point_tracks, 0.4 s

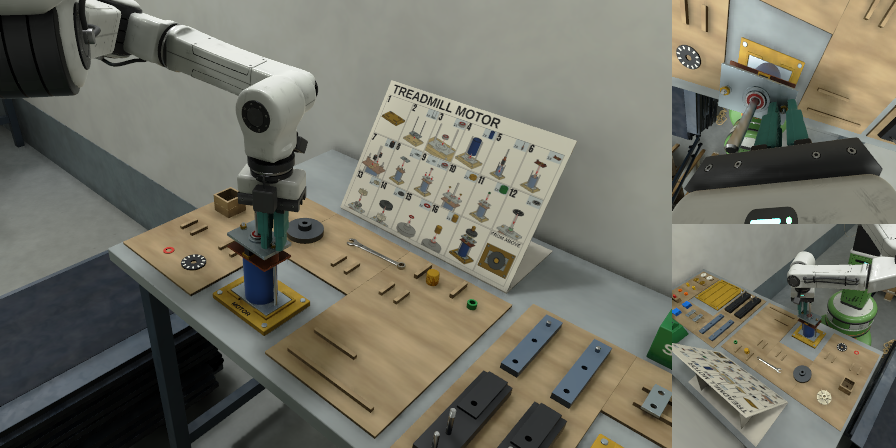R -100 25 935, -3 83 55, 98 14 -16, 13. Base. Camera 686, 3 -84 -55
0: (270.8, 172.6, 0.869)
1: (263.1, 236.9, 0.938)
2: (282.8, 240.0, 0.933)
base: (0.000, 0.000, 0.000)

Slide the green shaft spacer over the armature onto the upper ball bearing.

0: (271.2, 137.8, 0.838)
1: (263.1, 206.9, 0.907)
2: (283.6, 209.9, 0.901)
